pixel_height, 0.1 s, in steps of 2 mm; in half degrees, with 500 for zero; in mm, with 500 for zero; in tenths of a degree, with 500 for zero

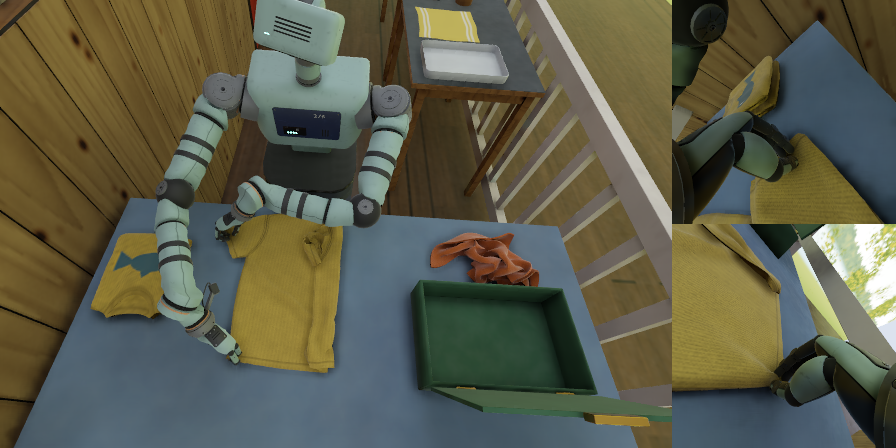R -216 885 170, 0 99 -15, 79 -9 -60, 5, tips 13 33 102, 17 49 104, 4 53 104. L -269 884 506, 0 100 0, 92 0 38, 6, tips 14 -33 102, 17 -49 104, 4 -53 104. Base. Camera 1697, 4 85 53, 100 -5 0

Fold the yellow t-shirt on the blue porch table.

R230352405500500500503t500497501i500500501m500500500 L231234407500500500515t499511502i500493501m500497501 B500500500
